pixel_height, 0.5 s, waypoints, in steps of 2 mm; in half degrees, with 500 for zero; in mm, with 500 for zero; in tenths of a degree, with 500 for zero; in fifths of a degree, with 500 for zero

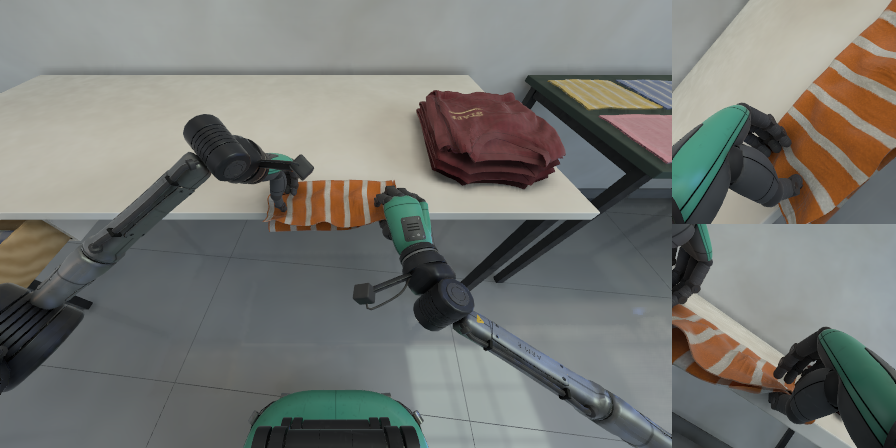R 95 352 312, -12 64 76, -10 -77 63, 14, tips 15 31 124, 21 60 125, 4 62 125, -13 60 122, -28 62 109. L -107 355 350, 0 100 3, -23 3 -97, 36, tips 15 -21 124, 21 -72 125, 4 -72 125, -12 -73 121, -27 -75 109. Base. Head 0 35. Camera 1152, 0 79 62, 100 0 0

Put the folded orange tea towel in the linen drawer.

R380211398500500500486t500507500i500491500m500492500r500490500l500490500 L286198397499500500501t501501500i500500500m500499500r500500500 B500500500
